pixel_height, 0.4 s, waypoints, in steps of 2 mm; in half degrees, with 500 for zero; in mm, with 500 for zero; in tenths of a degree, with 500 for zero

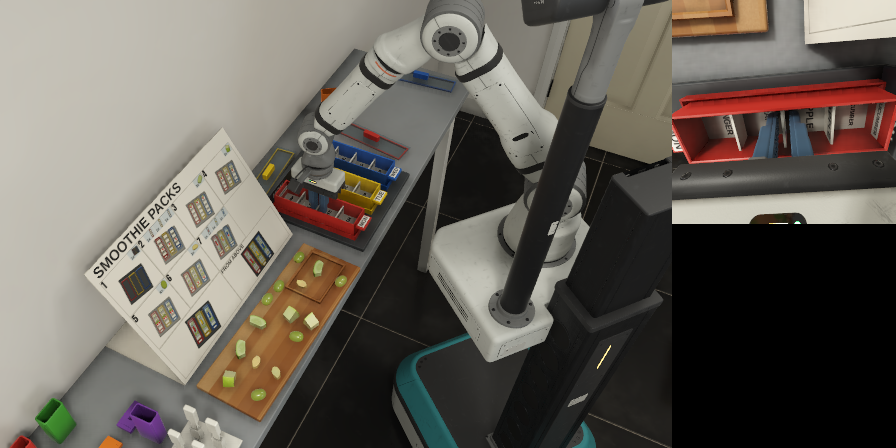R -40 1117 1024, 0 100 0, -89 0 45, 12. Base. Camera 2003, 0 75 66, 100 0 0

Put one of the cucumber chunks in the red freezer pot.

R318204448500501500502 B499500500
